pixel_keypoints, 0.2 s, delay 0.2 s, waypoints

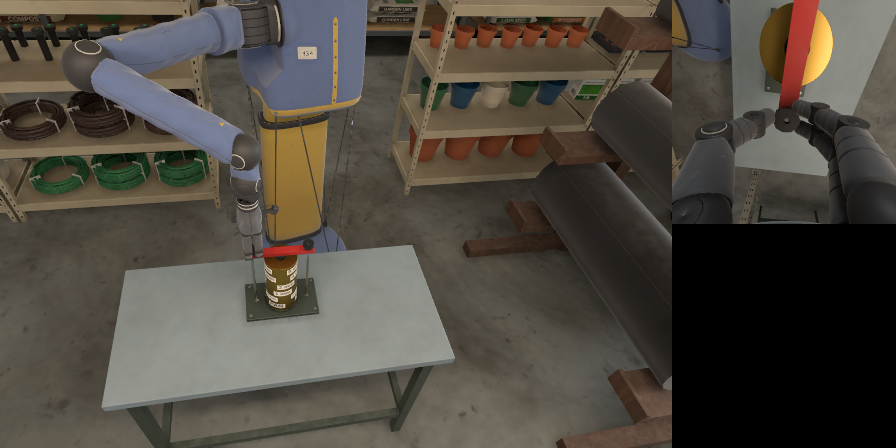R -256 68 1342, -8 68 73, 26 72 -64, 22, tips 0 -22 176, 15 19 177, -15 25 178. Base. Camera 1345, 8 -68 -73

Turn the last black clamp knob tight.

R412491497414521499415541494t500498500i500502500m500502500 B500500500
